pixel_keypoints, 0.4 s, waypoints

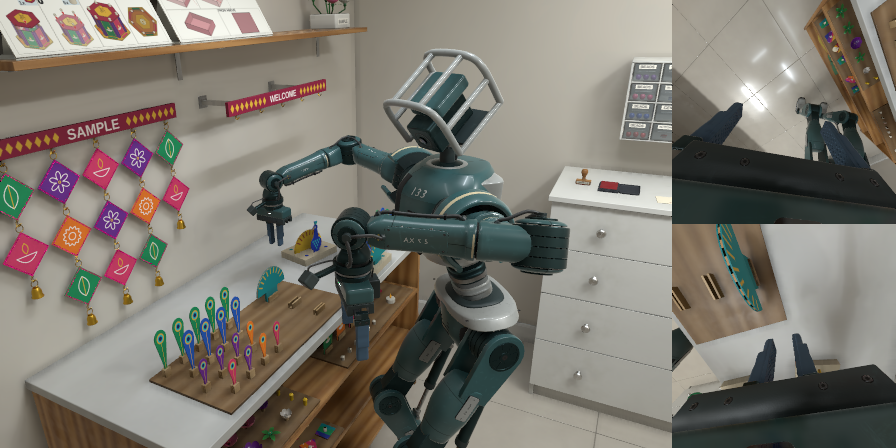R -199 56 1781, 4 93 37, -85 -17 50, 24. L 34 202 977, 3 93 37, -19 -36 91, 110. Base. Camera 1632, -3 -93 -37

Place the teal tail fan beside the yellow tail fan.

R428502444437556446426553445 L516575500 B500500500
